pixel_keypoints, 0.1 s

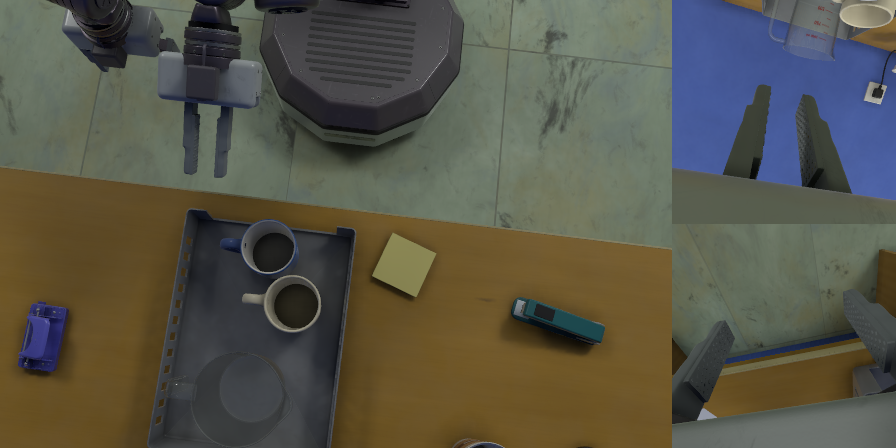R -284 -231 884, 0 17 99, 99 12 -2, 104. L -157 -57 722, -11 96 25, 99 12 -2, 24. Camera 1695, 0 -17 -99

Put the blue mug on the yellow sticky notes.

R284217530271266526352281526 L380287533
